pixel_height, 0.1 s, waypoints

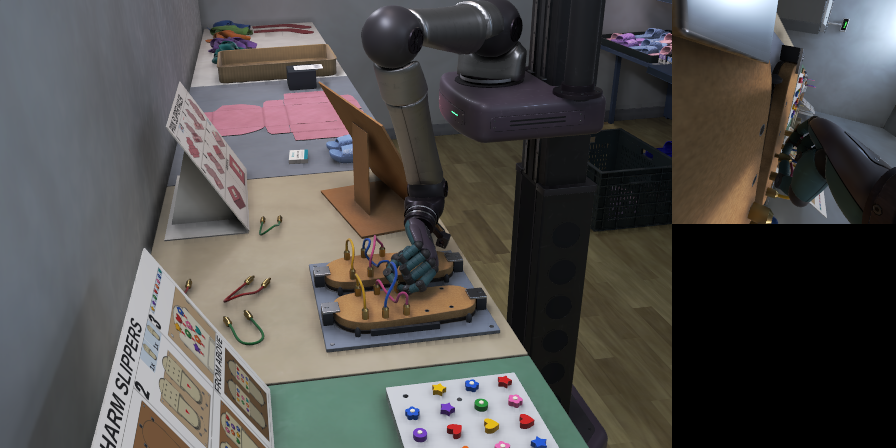R 74 645 1115, -73 50 -47, 53 -2 -85, 1, tips 16 35 106, 18 57 108, 7 45 63, -10 43 56, -22 42 51. Base. Camera 689, -2 42 91, 100 4 0

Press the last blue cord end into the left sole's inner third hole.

R391284054500499499505t500497500i500503500m500500500r500499500l500500500 B500500500
